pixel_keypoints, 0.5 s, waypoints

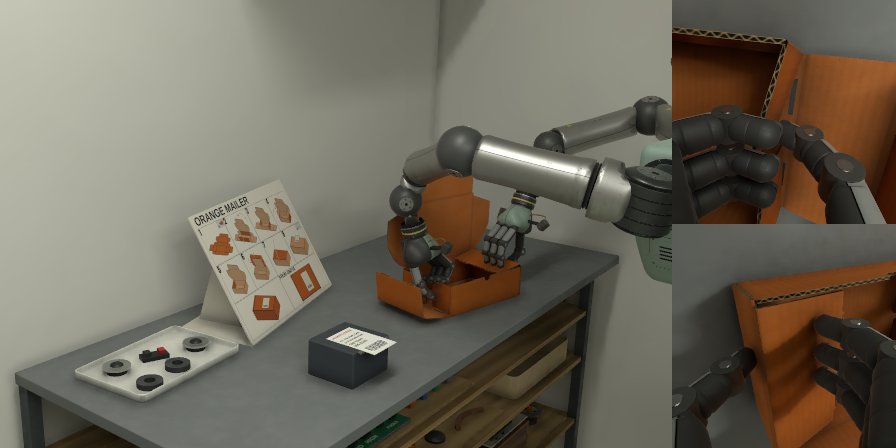R 417 95 2090, -33 94 1, -70 -24 -67, 43, tips 0 -30 145, 23 31 147, 0 31 147, -23 31 147. L 227 162 1968, 28 93 24, -73 37 -57, 0, tips 0 0 145, 23 -11 108, 0 -11 108, -23 -11 108. Base. Camera 721, 2 -96 -27

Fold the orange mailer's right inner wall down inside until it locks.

R672497493670565501657567505t500506499i500496499m500496499r500496499 L579538500590610498596605498t500500500i500500503m500500500r500499503 B500500500
